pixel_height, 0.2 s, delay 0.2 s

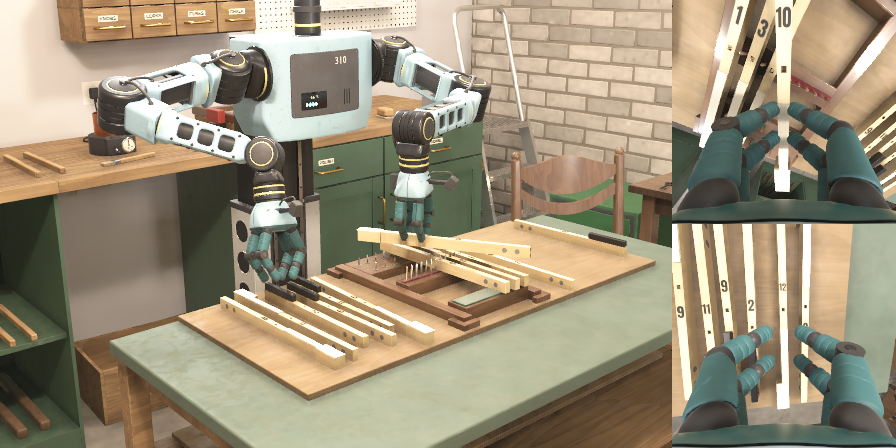R -117 546 1512, 10 94 -32, -78 -13 -62, 22, tips 19 -19 131, 19 19 131, -19 19 131, -19 -19 131. L 151 531 1695, 2 100 1, -41 2 -91, 5, tips 19 10 130, 19 -11 131, -19 -11 130, -19 10 130. Base. Camera 652, -1 29 96, 100 2 0

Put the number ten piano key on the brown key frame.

R277272106500500500501t500500500i500500500m500500500r500500500 L397236115501551500495t500477487i500537474m500536475r500466477 B500500500
